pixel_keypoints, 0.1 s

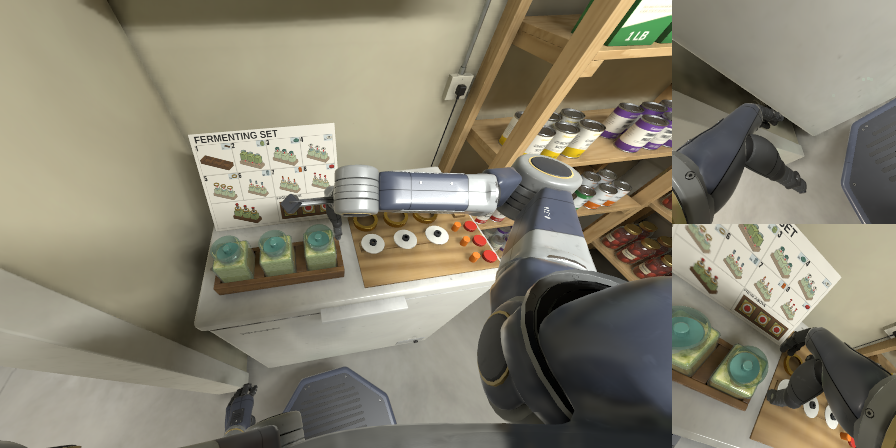R -2 -5 580, 0 62 78, -16 -77 61, 66, tips 15 7 124, 23 87 125, 6 89 125, -10 40 66, -21 39 60. L -264 596 756, 0 62 79, 24 76 -60, 96, tips 15 12 123, 21 -106 124, 4 -106 125, -13 -107 122, -28 -104 102. Base. Head -14 52. Camera 1484, 0 -62 -79

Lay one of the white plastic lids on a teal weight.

R518444547518510554513482526t500514500i500488500m500488500r500500500l500500500 L406775500 B500500500 E500500
